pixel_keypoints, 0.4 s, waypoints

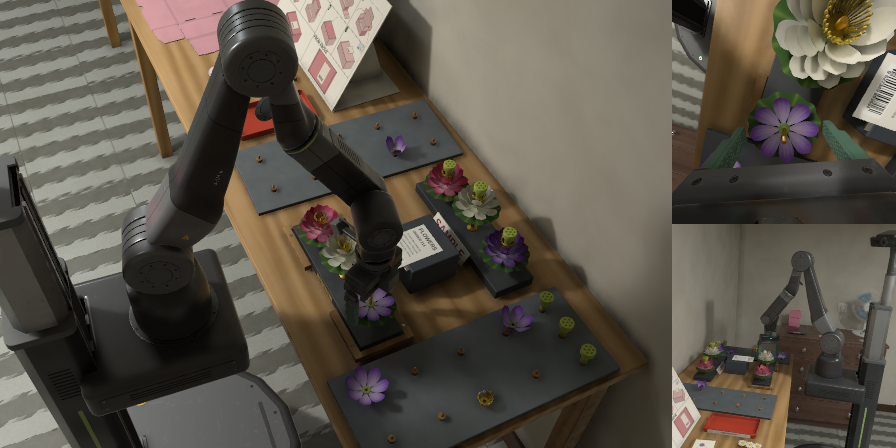R 66 142 1428, -1 65 76, 64 -58 50, 101. Base. Camera 2060, 0 -65 -76

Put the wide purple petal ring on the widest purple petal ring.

R537551498514641498553580498 B500500500
